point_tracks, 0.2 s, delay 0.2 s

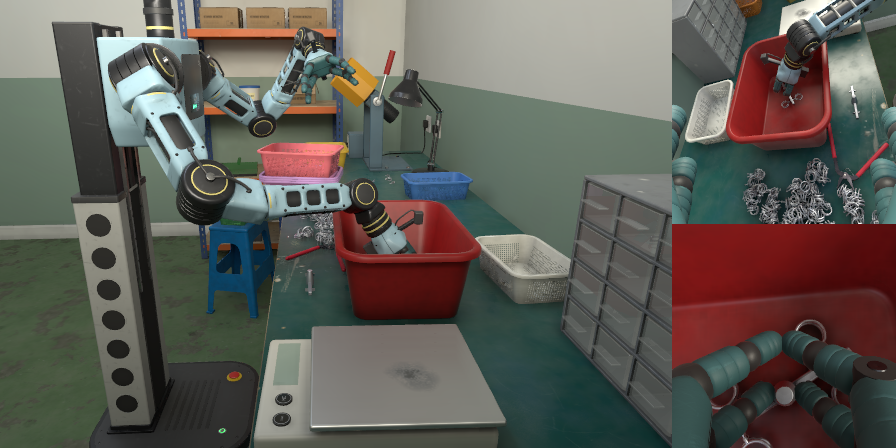R 171 116 1056, 58 78 22, -6 31 -95, 0, tips 19 -8 130, 19 6 130, -19 14 131, -19 -14 131. L -17 -363 1295, 27 75 -61, -93 36 2, 112, tips 19 66 131, 19 -66 131, -19 -66 131, -19 66 131. Camera 487, 0 -95 -32
0: (383.5, 233.6, 1.030)
1: (414.5, 275.4, 1.066)
2: (415.4, 279.3, 1.047)
3: (0.019, -0.008, 0.130)
4: (0.019, 0.006, 0.130)
5: (-0.019, 0.014, 0.131)
6: (-0.019, -0.014, 0.131)
10: (317.0, 59.3, 1.367)
11: (305.0, 93.4, 1.296)
12: (351.9, 75.1, 1.293)
13: (0.019, 0.066, 0.131)
14: (0.019, -0.066, 0.131)
15: (-0.019, -0.066, 0.131)
16: (-0.019, 0.066, 0.131)

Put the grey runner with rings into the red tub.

0: (383.5, 235.1, 1.030)
1: (413.8, 273.8, 1.082)
2: (415.9, 284.0, 1.032)
3: (0.019, -0.024, 0.131)
4: (0.019, 0.024, 0.131)
5: (-0.019, 0.025, 0.131)
6: (-0.019, -0.024, 0.131)
10: (317.0, 59.3, 1.367)
11: (305.1, 93.5, 1.296)
12: (351.9, 75.0, 1.293)
